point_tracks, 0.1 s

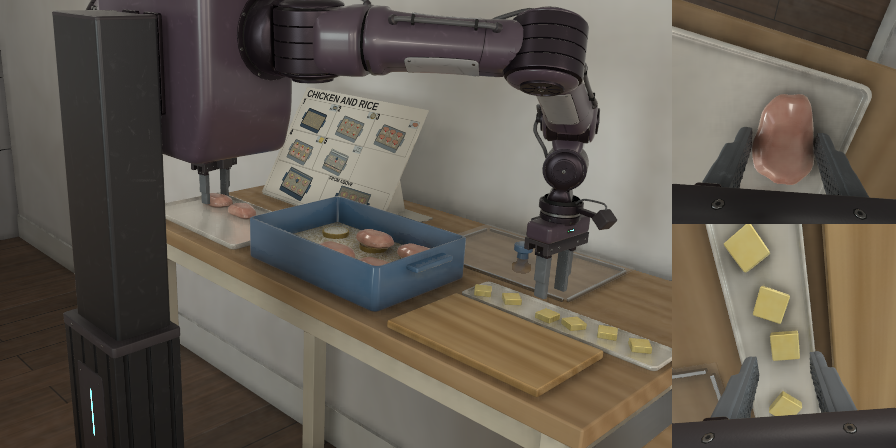R 362 106 1292, -2 95 31, -78 18 -60, 44. L -296 -69 1885, -2 95 32, 59 -24 77, 54. Base. Camera 560, 2 -95 -31
0: (558.5, 217.9, 1.255)
1: (561.8, 281.5, 1.312)
2: (538.4, 290.3, 1.273)
10: (212.9, 147.0, 1.846)
11: (224.9, 191.7, 1.913)
12: (203.4, 198.3, 1.856)
base: (0.000, 0.000, 0.000)

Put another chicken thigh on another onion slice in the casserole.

0: (558.6, 217.9, 1.255)
1: (561.8, 281.5, 1.312)
2: (538.4, 290.3, 1.273)
10: (212.9, 145.3, 1.845)
11: (224.4, 190.3, 1.910)
12: (204.1, 196.4, 1.857)
